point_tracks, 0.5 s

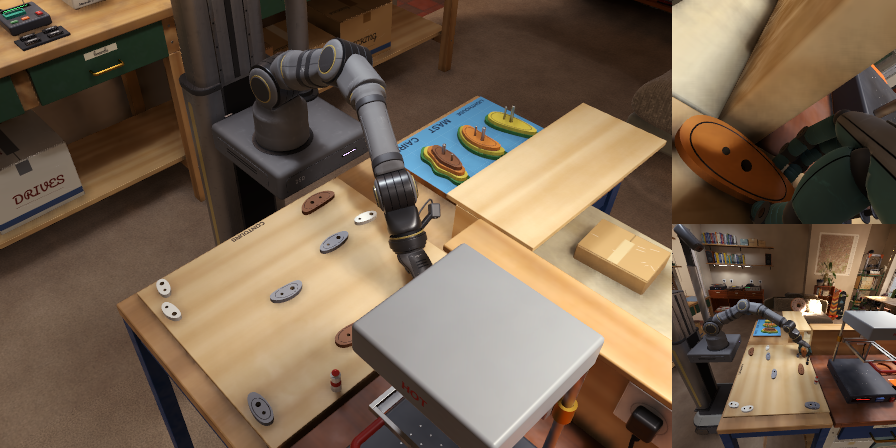R 158 144 1144, 2 73 69, 40 62 -67, 27, tips 13 20 104, 18 60 105, 4 59 104. Base. Camera 916, -2 -73 -69
0: (429.1, 257.3, 1.061)
1: (417.4, 294.4, 1.160)
2: (430.4, 313.2, 1.128)
3: (0.013, 0.020, 0.104)
4: (0.018, 0.060, 0.105)
5: (0.004, 0.059, 0.104)
base: (0.000, 0.000, 0.000)

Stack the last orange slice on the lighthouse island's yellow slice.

0: (426.0, 237.7, 1.094)
1: (416.1, 278.6, 1.187)
2: (426.5, 289.6, 1.167)
3: (0.014, 0.028, 0.103)
4: (0.018, 0.054, 0.104)
5: (0.003, 0.056, 0.104)
